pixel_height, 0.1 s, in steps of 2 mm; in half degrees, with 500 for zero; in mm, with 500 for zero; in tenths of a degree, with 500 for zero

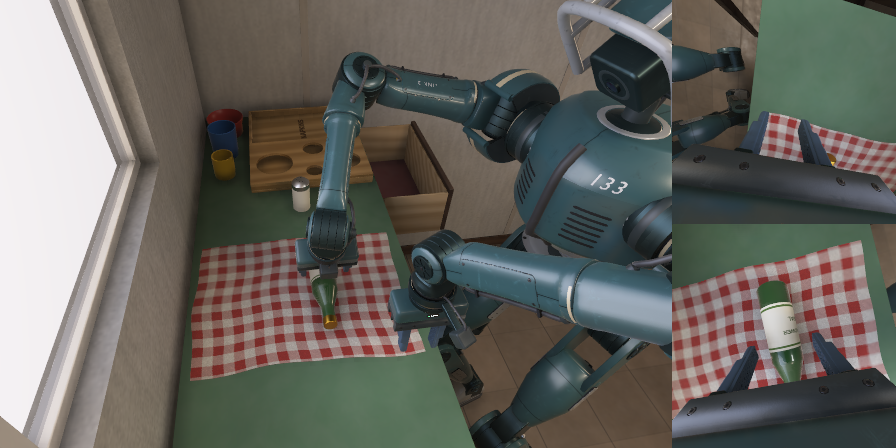R -15 668 579, -5 91 41, 99 -1 14, 76. L 146 644 397, 0 100 -1, -99 -1 -15, 42. Base. Camera 1544, 1 69 73, 100 -1 0

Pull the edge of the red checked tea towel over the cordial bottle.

R336254446488500498495 L417340450 B500500500
